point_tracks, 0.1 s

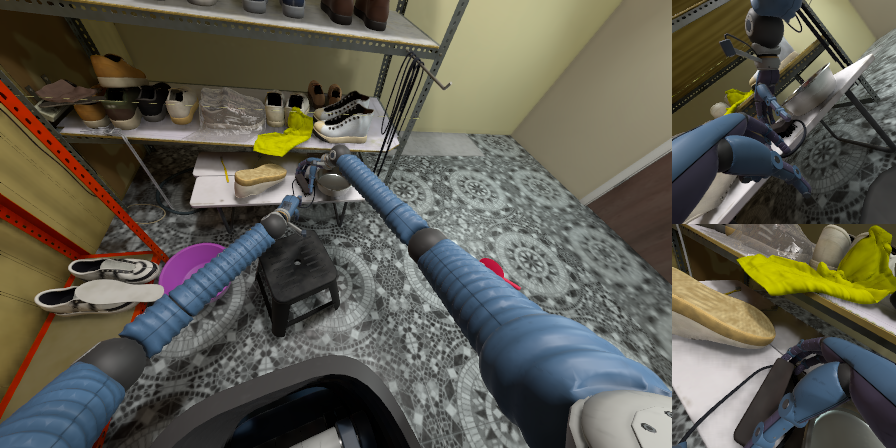R -147 -192 1028, -50 69 53, -47 -73 49, 116, tips 16 -33 135, 23 104 142, 6 105 142, -10 99 137. L -165 -56 970, 4 13 99, -22 97 -12, 30, tips 15 -9 144, 15 -72 142, 6 -35 81, -9 -31 70. Camera 752, 14 -59 -79
0: (314.6, 159.2, 0.964)
1: (309.1, 190.8, 0.994)
2: (297.1, 171.9, 1.061)
3: (0.016, -0.033, 0.135)
4: (0.023, 0.104, 0.142)
5: (0.006, 0.105, 0.142)
6: (-0.010, 0.099, 0.137)
10: (290.3, 204.2, 0.851)
11: (295.5, 215.6, 0.967)
12: (298.3, 204.7, 0.973)
13: (0.015, -0.009, 0.144)
14: (0.015, -0.072, 0.142)
15: (0.006, -0.035, 0.081)
16: (-0.009, -0.031, 0.070)

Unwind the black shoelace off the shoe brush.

0: (314.6, 159.3, 0.964)
1: (308.6, 190.3, 0.997)
2: (297.4, 172.6, 1.059)
3: (0.015, -0.024, 0.139)
4: (0.023, 0.096, 0.143)
5: (0.006, 0.101, 0.142)
6: (-0.010, 0.100, 0.137)
10: (292.5, 201.8, 0.854)
11: (297.9, 211.8, 0.971)
12: (299.8, 204.3, 0.975)
13: (0.014, -0.021, 0.145)
14: (0.015, -0.061, 0.142)
15: (0.006, -0.034, 0.081)
16: (-0.009, -0.031, 0.071)
